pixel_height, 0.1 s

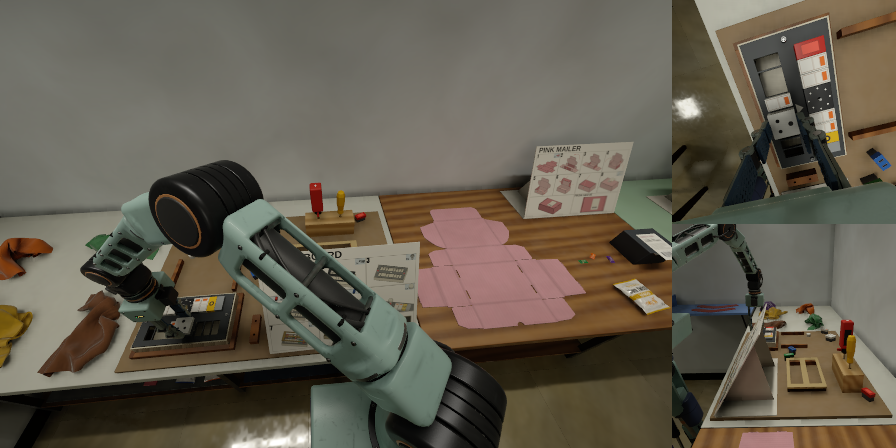R -424 680 274, 1 100 0, -9 0 100, 43. Base. Camera 780, 0 73 69, 100 0 0

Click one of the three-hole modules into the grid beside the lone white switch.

R180323095500500500491
